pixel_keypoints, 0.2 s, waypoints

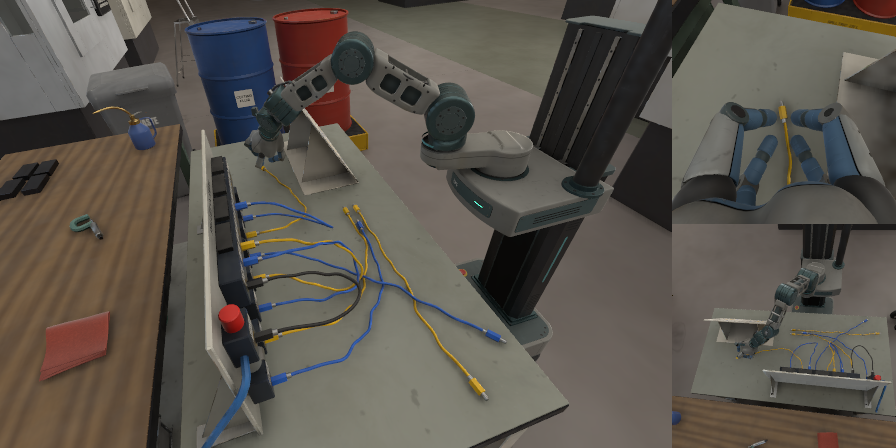R -254 -241 1160, -30 24 92, 91 35 20, 34, tips 0 -27 157, 26 0 157, 0 26 158, -26 0 157. Base. Camera 632, -6 -76 -65

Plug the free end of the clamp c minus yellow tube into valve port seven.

R429375532417393527434403529i500500500m500500499r500500499 B500500500
